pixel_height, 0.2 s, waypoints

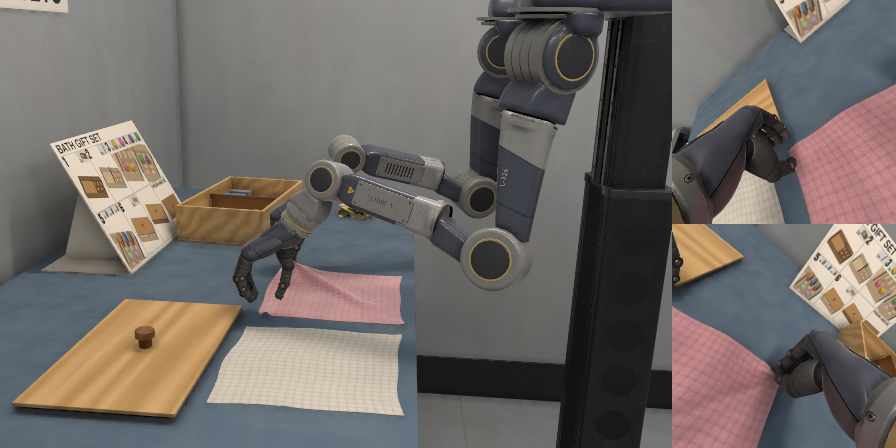R -90 430 1383, -1 100 -5, -100 0 9, 0, tips 14 38 123, 21 47 125, 4 46 125, -13 47 121, -27 49 109. L -115 434 1167, 1 100 3, 100 -1 -9, 30, tips 14 -24 124, 22 -69 126, 4 -68 125, -13 -69 122, -28 -71 109. Base. Camera 475, 0 26 97, 100 -2 0

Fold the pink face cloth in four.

R287252045500500500501t506532484i498482490m501491494r500501500l500500500 L266291038499500500499t500499500i499501500m500500501r500500500l500500500 B500500500
